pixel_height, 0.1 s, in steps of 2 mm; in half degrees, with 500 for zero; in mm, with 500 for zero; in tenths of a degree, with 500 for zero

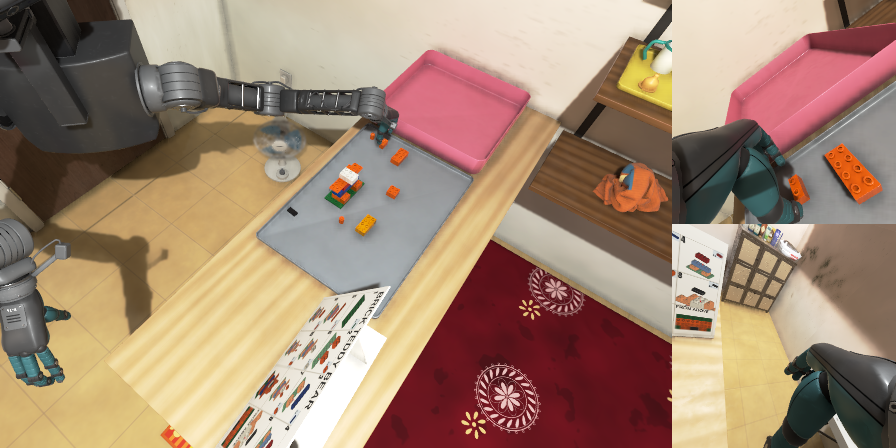R -470 770 220, 0 100 0, 21 0 -98, 96, tips 15 -12 123, 21 106 124, 4 106 125, -13 107 122. L 217 948 986, 0 100 1, -60 1 -80, 33, tips 15 -14 124, 15 -80 126, 6 -44 74, -10 -40 66. Base. Camera 1781, 5 83 55, 100 -5 0

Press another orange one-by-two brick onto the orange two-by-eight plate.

R060344505 L384135417500500500501t500500500i500500500m500501500r500500500 B500500500
